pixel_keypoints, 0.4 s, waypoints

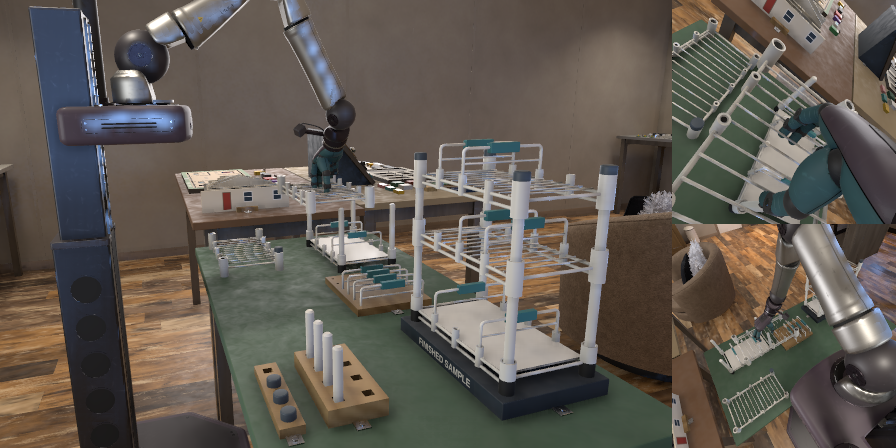R -38 -98 1449, 1 97 23, -34 -21 92, 65, tips 15 8 124, 24 88 125, 6 87 125, -10 42 56, -22 42 51. Base. Camera 481, -1 -97 -23

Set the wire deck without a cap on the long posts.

R508370595512431600505426587t501515499i500492500m500492499r500500500l501500500 B500500500
